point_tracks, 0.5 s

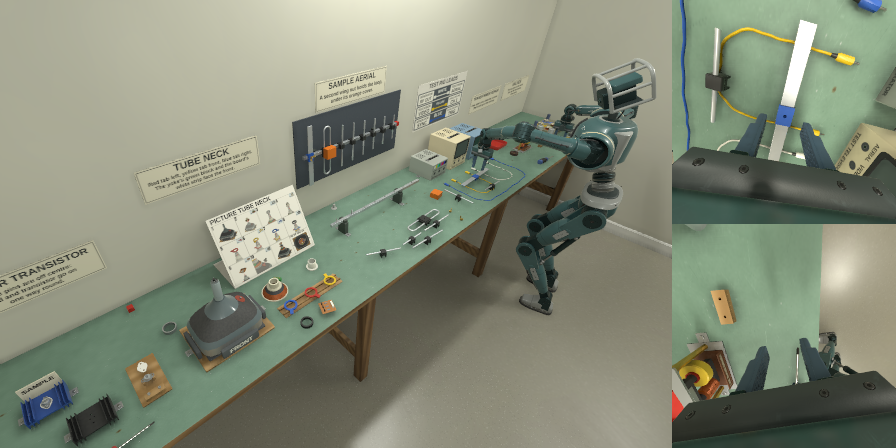R 1514 -575 2472, -1 80 60, 76 40 -51, 44. L 848 -341 2163, -1 79 61, -70 -44 56, 48. Base. Camera 1113, 1 -80 -60
0: (564.2, 121.6, 2.400)
1: (552.2, 137.4, 2.488)
2: (562.3, 140.0, 2.456)
10: (482.5, 147.2, 2.090)
11: (472.0, 163.8, 2.182)
12: (482.5, 167.8, 2.144)
base: (0.000, 0.000, 0.000)

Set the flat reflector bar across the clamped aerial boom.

0: (564.1, 121.6, 2.400)
1: (552.2, 137.4, 2.489)
2: (562.2, 140.0, 2.456)
10: (481.9, 148.6, 2.099)
11: (471.6, 165.0, 2.190)
12: (482.0, 169.0, 2.152)
